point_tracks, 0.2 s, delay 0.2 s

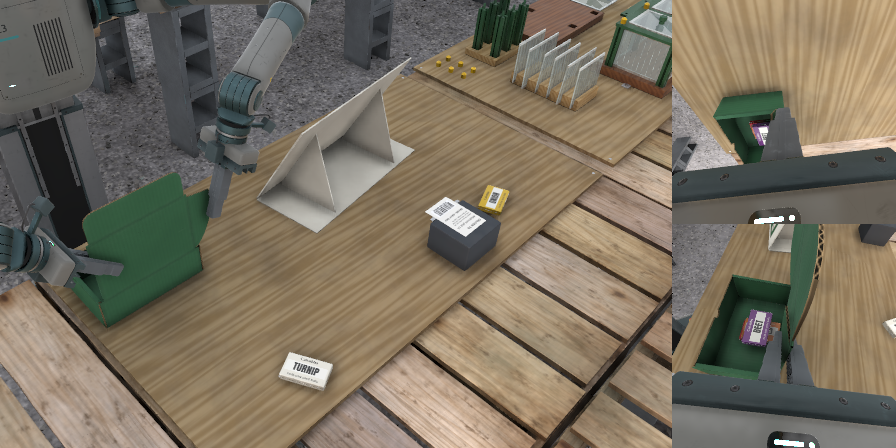R -427 81 1284, 48 18 86, 72 48 -51, 8. L -254 -27 1402, -27 86 43, 72 48 -50, 0. Base. Camera 1083, 2 -73 -68
0: (59.3, 257.0, 1.182)
1: (107.6, 261.8, 1.292)
2: (115.8, 269.4, 1.277)
10: (224.9, 158.1, 1.351)
11: (216.3, 212.2, 1.397)
12: (210.2, 207.7, 1.407)
base: (0.000, 0.000, 0.000)

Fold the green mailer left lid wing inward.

0: (59.8, 257.5, 1.183)
1: (108.8, 263.0, 1.292)
2: (115.7, 269.7, 1.279)
10: (217.3, 159.0, 1.367)
11: (206.2, 217.6, 1.386)
12: (189.2, 204.6, 1.415)
